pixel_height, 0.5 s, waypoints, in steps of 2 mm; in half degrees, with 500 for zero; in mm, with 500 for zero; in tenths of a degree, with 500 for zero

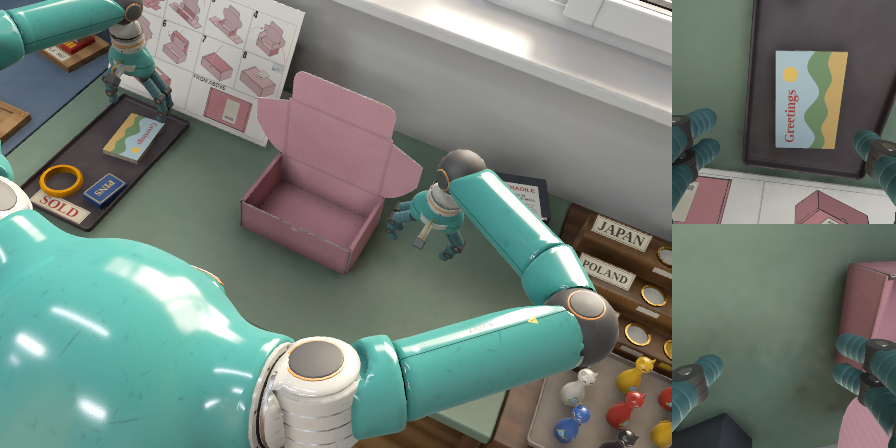R 260 957 765, -5 98 21, -90 -14 41, 77, tips 0 -52 145, 12 43 147, -12 42 147. L -288 977 1080, 2 100 1, -94 2 34, 95, tips 0 58 147, 12 -54 147, -12 -53 147. Base. Camera 1861, 9 77 63, 99 -11 0

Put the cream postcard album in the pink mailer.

R418239452500500500467t500518500i500485500m500485500 L129098440499498503501t500499499i500498500m500497500
